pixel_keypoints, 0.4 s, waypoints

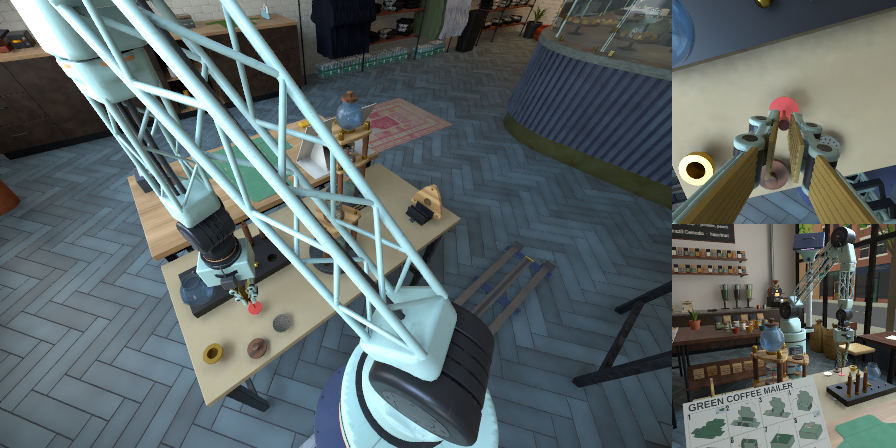R -277 230 785, 0 66 75, 97 -18 17, 12. Base. Camera 1581, 0 -66 -75

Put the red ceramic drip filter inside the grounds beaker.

R417515424424553434431552432 B500500500
